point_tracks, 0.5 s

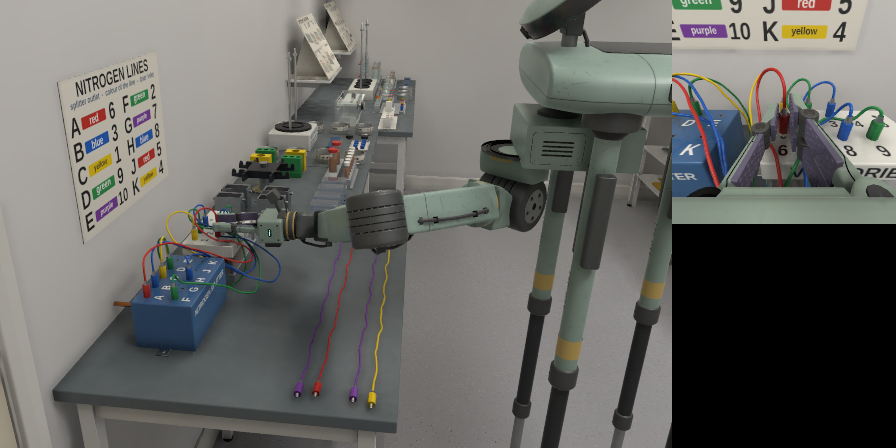R -259 2 1402, -99 -1 13, 13 -38 92, 12. Base. Camera 1443, 1 -92 -38
0: (272.7, 224.5, 1.386)
1: (219.0, 226.8, 1.387)
2: (223.2, 221.4, 1.417)
base: (0.000, 0.000, 0.000)

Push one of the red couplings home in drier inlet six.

0: (273.0, 233.0, 1.394)
1: (220.4, 234.2, 1.401)
2: (222.9, 230.8, 1.419)
